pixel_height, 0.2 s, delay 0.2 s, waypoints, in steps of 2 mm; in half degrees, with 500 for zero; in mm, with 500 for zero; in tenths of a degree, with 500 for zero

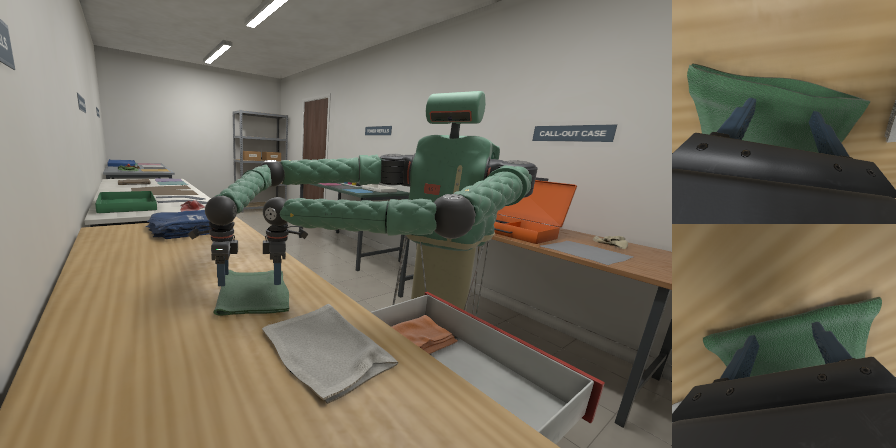R -326 407 905, 0 100 0, -21 0 98, 75. L -166 408 937, 1 100 0, 20 0 -98, 76. Base. Camera 1264, 1 24 97, 100 -6 0

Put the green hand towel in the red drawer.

R221276429500500500500 L276275427500497500500 B500500499
